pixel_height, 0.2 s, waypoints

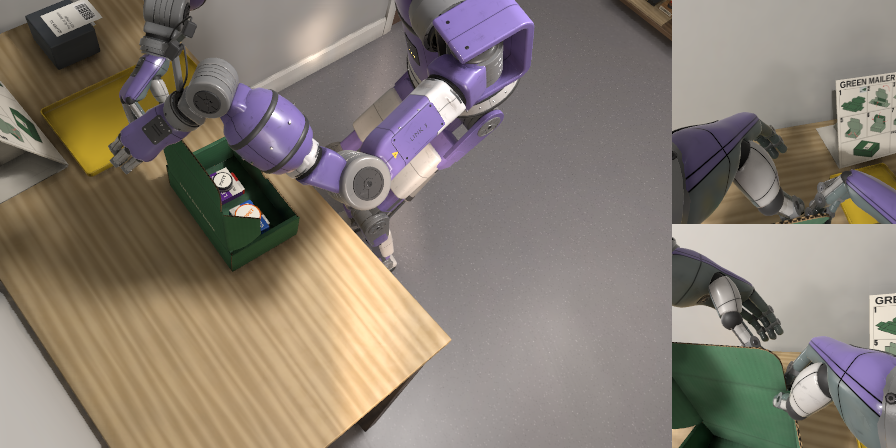R -201 983 726, 38 76 -53, -80 -1 -59, 0, tips 16 41 123, 22 52 126, 5 52 124, -13 47 121. L -226 929 669, -26 86 44, 71 -13 69, 64, tips 15 -8 124, 21 -86 126, 4 -86 126, -13 -88 122. Base. Camera 1201, 11 87 49, 99 -13 0

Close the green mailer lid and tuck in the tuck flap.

R160134211501500500500t503533482i497475487m500491495r500500500 L145135272504503497499t500500500i500501500m500501500r500502500 B500500500
